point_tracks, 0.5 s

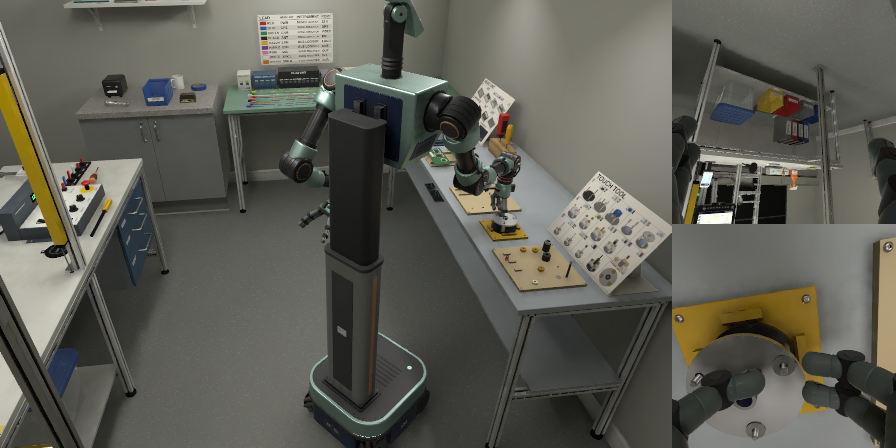R 675 -47 2006, 0 83 55, -2 -55 83, 25, tips 0 -22 129, 12 20 131, -12 20 131. L -95 30 1965, -59 80 -5, 62 42 -67, 126, tips 0 75 145, 12 -74 147, -12 -74 147. Base. Camera 1964, -1 -84 -54
0: (502.4, 186.4, 1.940)
1: (498.6, 214.5, 1.988)
2: (495.4, 208.8, 2.025)
3: (0.000, -0.022, 0.129)
4: (0.012, 0.020, 0.131)
5: (-0.012, 0.020, 0.131)
10: (329.2, 206.8, 1.971)
11: (322.5, 238.2, 1.916)
12: (301.5, 222.9, 2.014)
13: (0.000, 0.075, 0.145)
14: (0.012, -0.074, 0.147)
15: (-0.012, -0.074, 0.147)
base: (0.000, 0.000, 0.000)

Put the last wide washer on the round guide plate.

0: (520.4, 198.8, 1.848)
1: (515.6, 228.0, 1.895)
2: (512.7, 221.7, 1.933)
4: (0.012, 0.021, 0.131)
5: (-0.012, 0.021, 0.131)
10: (329.2, 206.8, 1.971)
11: (322.4, 238.2, 1.916)
12: (301.5, 222.9, 2.014)
